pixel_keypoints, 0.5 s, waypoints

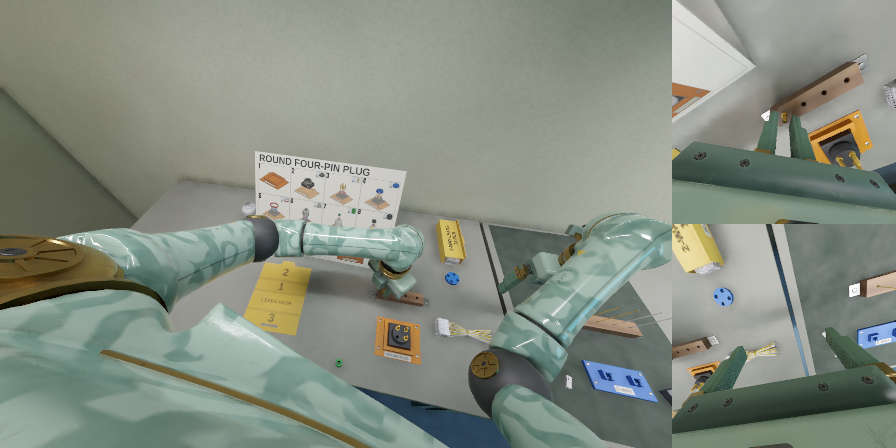R 439 156 500, -1 64 77, 97 19 -15, 110. L 130 176 606, 0 64 77, 56 64 -53, 17. Base. Head 28 50. Camera 621, 0 -64 -77

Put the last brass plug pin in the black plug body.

R739563500663592500727613500 L555564504549601511544592496 B500500500
